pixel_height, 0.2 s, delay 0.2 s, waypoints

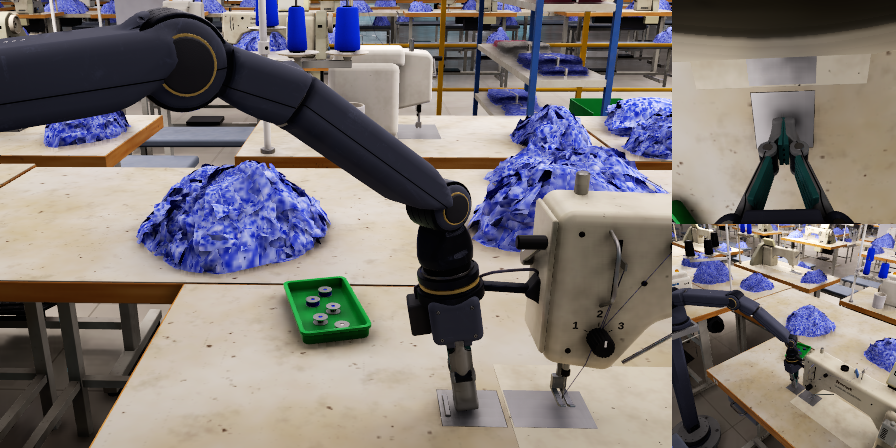R 141 446 665, 17 98 0, -4 1 -100, 0. Camera 462, 0 34 94, 100 1 0

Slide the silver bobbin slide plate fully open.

R419394016500500500501
